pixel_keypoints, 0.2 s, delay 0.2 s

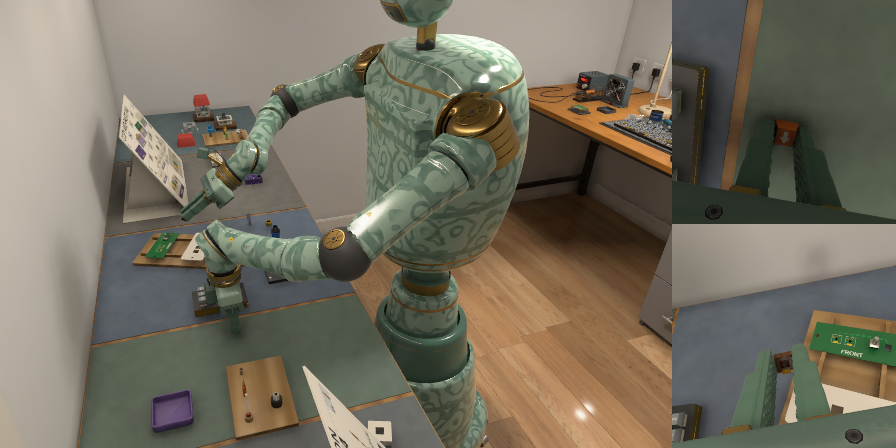R -366 -26 1273, -76 65 3, -37 -46 81, 14. L -220 216 1122, 5 86 51, 30 48 -83, 17. Base. Camera 1567, 0 -86 -50

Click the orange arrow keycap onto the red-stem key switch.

R388435500352485505351480495 L384535503394608509392600496
